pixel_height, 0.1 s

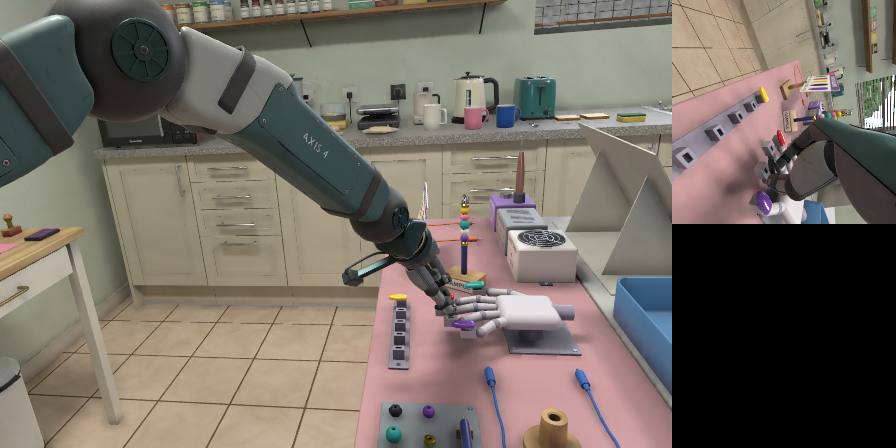R 151 376 683, 49 87 -10, 19 0 98, 4, tips 16 33 124, 17 58 126, 7 45 63. Base. Camera 452, -2 32 95, 100 7 0

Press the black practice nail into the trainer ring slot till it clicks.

R447304072500500500496t501509498i500492498m500500501 B500500500
